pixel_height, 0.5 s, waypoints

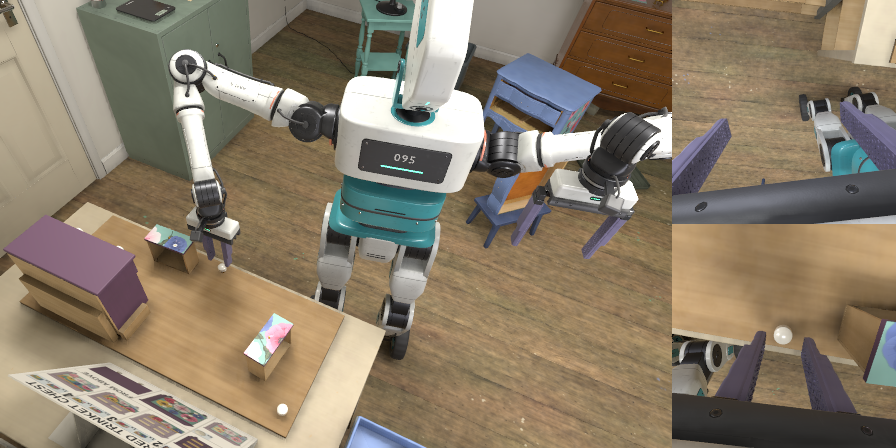R -242 1030 741, 0 100 0, -93 0 36, 42. L 476 639 532, 0 100 0, -99 0 16, 128. Base. Camera 1106, 6 75 65, 100 -8 0

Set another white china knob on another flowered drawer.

R221266031500500500500 L551243467 B500500500
